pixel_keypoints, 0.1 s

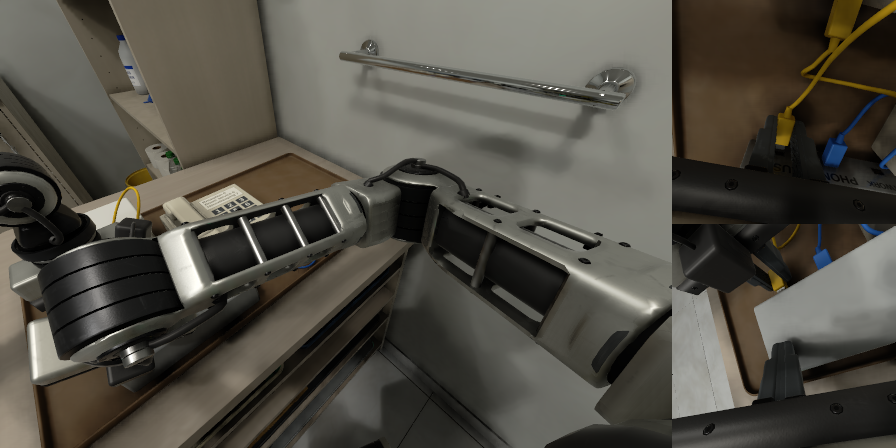R -250 144 312, -53 47 70, 74 -13 65, 0. L -321 123 394, 1 76 65, 69 -47 54, 16. Base. Camera 384, 0 -75 -66

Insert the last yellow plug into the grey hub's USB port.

R294655539288690530308679528 L237541498300613492279631503 B500500500
